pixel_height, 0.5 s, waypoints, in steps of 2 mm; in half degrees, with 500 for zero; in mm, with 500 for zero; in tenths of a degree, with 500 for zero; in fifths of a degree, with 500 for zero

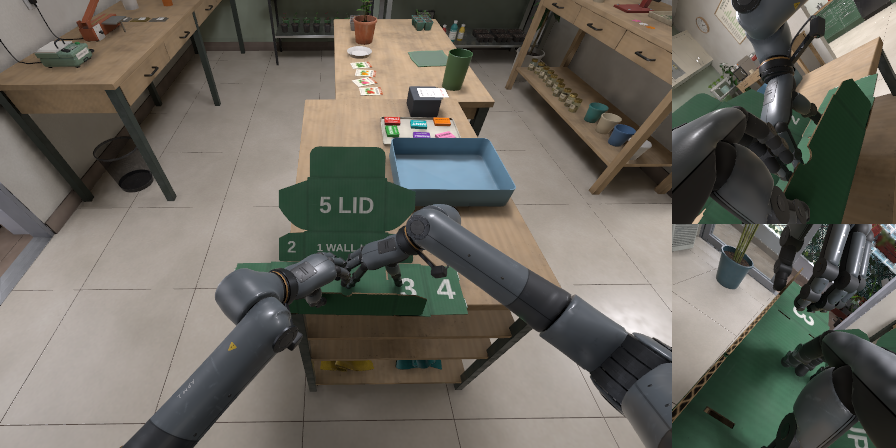R 88 643 387, -4 100 -2, -100 -4 2, 96, tips 17 -14 121, 29 105 124, 6 107 124, -18 107 121. L -9 578 329, 24 95 22, -68 32 -66, 41, tips 18 -17 124, 26 -74 125, 6 -74 124, -15 -74 121. Base. Head 0 49. Camera 1439, 0 75 66, 100 0 0

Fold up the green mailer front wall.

R372283392498500500492t499506502i500501500m500501502r500501500 L331288428496496504493t498494499i500500500r500499500 B500500500
